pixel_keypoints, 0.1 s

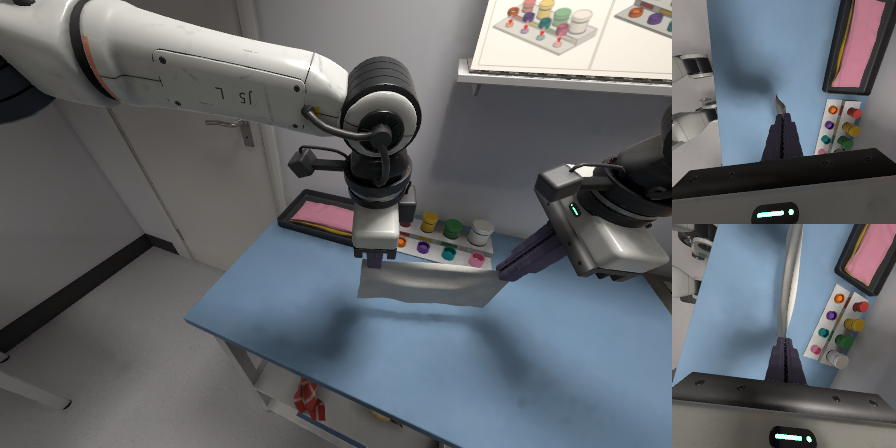R 278 76 386, -6 58 81, 12 -80 59, 2. L 65 59 405, 12 60 79, 12 -80 59, 2. Base. Head 8 40. Camera 479, 0 -77 -64

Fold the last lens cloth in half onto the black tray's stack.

R735506499674580496668557504 L539484498537540502537561495 B500500512
